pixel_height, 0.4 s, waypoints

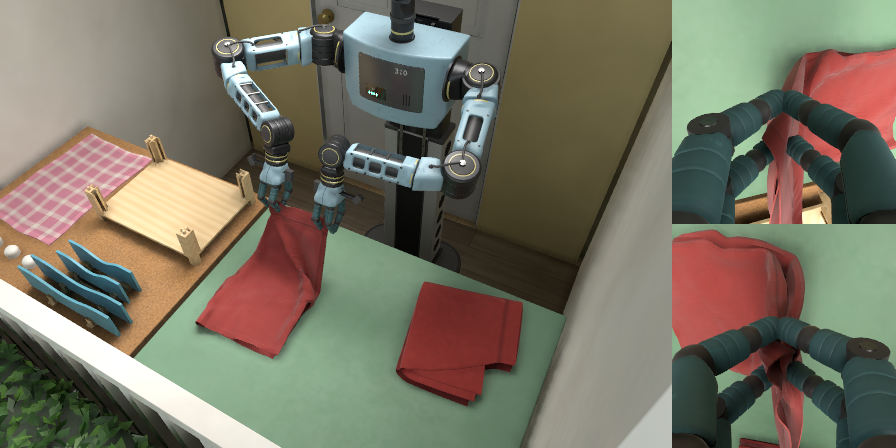R -233 1087 1072, -15 96 -24, 49 28 83, 0, tips 19 -8 128, 19 2 126, -19 8 129, -19 -10 129. L -84 1089 986, -14 96 -24, -49 -28 -83, 0, tips 19 4 131, 19 -5 132, -19 -9 131, -19 8 132. Base. Camera 1282, -4 74 67, 100 6 0

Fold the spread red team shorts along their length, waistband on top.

R274203195501500499500t500516492i500478486m500471482r500530481 L327225193t500476485i500536472m500535476r500464475 B542502500
